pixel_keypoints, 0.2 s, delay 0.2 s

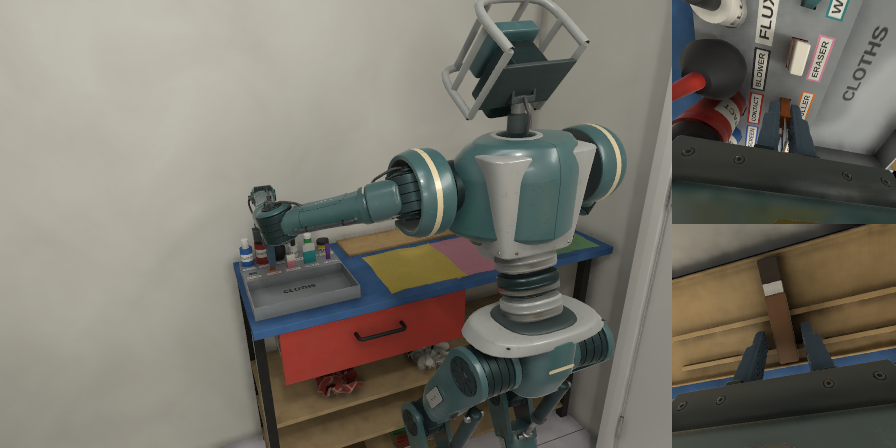R 559 -18 1720, -5 75 66, 95 -17 27, 40. L -196 113 1401, 6 93 37, 31 34 -89, 11. Base. Camera 685, -6 -93 -37

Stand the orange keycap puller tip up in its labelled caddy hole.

L431501501436557504435553498 B500500500
